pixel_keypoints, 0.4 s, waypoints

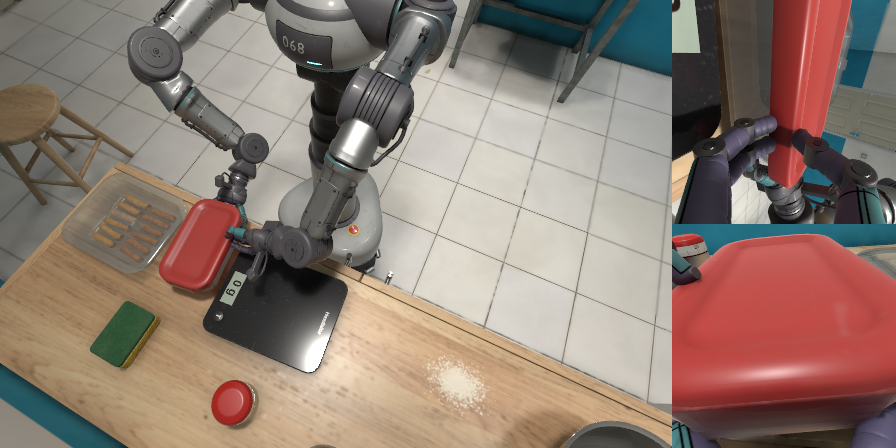R -228 12 705, -32 94 -15, -94 -30 15, 70, tips 0 -41 96, 8 41 97, -8 40 97. L -186 27 652, -83 -4 56, -46 -53 -71, 8, tips 0 10 94, 8 -10 96, -8 -10 96. Camera 657, 0 -45 -89

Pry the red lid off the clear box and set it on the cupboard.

R405424503401517505367500502t500546489i500459493m500459492 L442523489390513499399522490t500471476i500527483m500528481
